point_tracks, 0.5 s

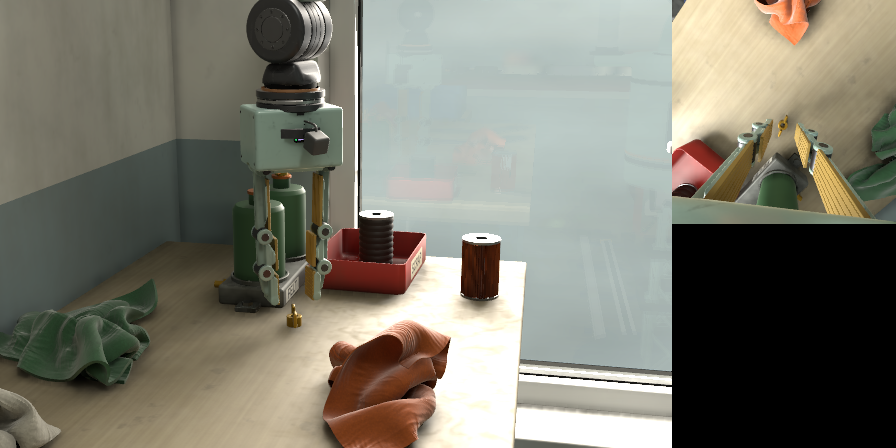R -59 79 1233, 0 97 24, -94 8 -34, 45. Base. Camera 436, 0 -97 -24
0: (290.6, 195.1, 1.204)
1: (314.1, 278.7, 1.245)
2: (268.4, 283.8, 1.222)
base: (0.000, 0.000, 0.000)

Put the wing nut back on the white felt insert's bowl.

0: (290.6, 214.1, 1.211)
1: (315.3, 298.5, 1.243)
2: (267.9, 300.3, 1.236)
